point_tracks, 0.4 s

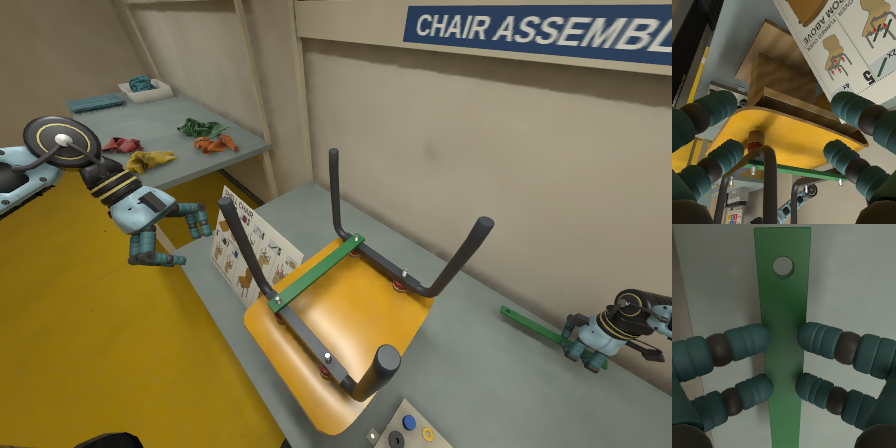R 612 324 588, 1 72 70, -63 55 -56, 13, tips 19 -15 106, 19 15 108, -19 15 107, -19 -15 107. L -276 50 431, 44 72 54, 24 -67 70, 54, tips 19 35 117, 19 -35 118, -19 -35 118, -19 35 118. Base. Camera 1395, 0 -72 -69
0: (606.1, 328.8, 0.505)
1: (568.1, 341.1, 0.598)
2: (567.5, 351.9, 0.579)
3: (0.019, -0.015, 0.106)
4: (0.019, 0.015, 0.108)
5: (-0.019, 0.015, 0.107)
6: (-0.019, -0.015, 0.107)
10: (133.4, 200.8, 0.366)
11: (203.8, 235.2, 0.457)
12: (177.3, 264.2, 0.405)
13: (0.019, 0.035, 0.117)
14: (0.019, -0.035, 0.118)
15: (-0.019, -0.035, 0.118)
16: (-0.019, 0.035, 0.118)
base: (0.000, 0.000, 0.000)

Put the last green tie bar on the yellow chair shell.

0: (609.9, 326.7, 0.498)
1: (570.6, 341.7, 0.587)
2: (570.3, 348.3, 0.576)
3: (0.019, -0.005, 0.099)
4: (0.019, -0.002, 0.094)
5: (-0.019, -0.002, 0.092)
6: (-0.019, 0.001, 0.094)
10: (134.0, 200.7, 0.367)
11: (204.1, 235.0, 0.457)
12: (177.7, 264.0, 0.406)
13: (0.019, 0.034, 0.117)
16: (-0.019, 0.036, 0.117)
